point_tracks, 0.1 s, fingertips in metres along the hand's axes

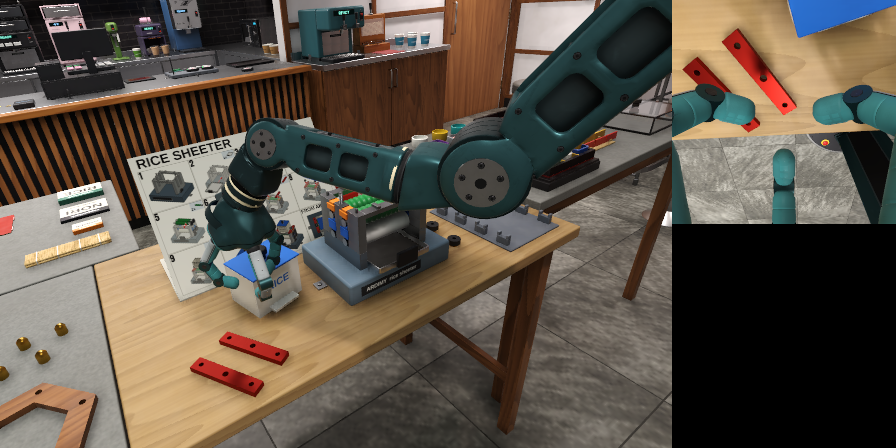R -130 100 651, 8 87 49, 100 -7 -4, 47, tips 0 -32 137, 27 16 136, -27 16 137. Base. Camera 1311, -7 -87 -48
0: (239.3, 219.9, 0.592)
1: (233.3, 286.5, 0.652)
2: (274.5, 284.0, 0.649)
3 thumb: (0.000, -0.032, 0.137)
4 index: (0.027, 0.016, 0.136)
5 middle: (-0.027, 0.016, 0.137)
base: (0.000, 0.000, 0.000)

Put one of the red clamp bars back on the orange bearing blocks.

0: (227.6, 241.7, 0.584)
1: (221.7, 307.8, 0.642)
2: (263.6, 304.2, 0.642)
3 thumb: (0.000, -0.032, 0.136)
4 index: (0.028, 0.016, 0.136)
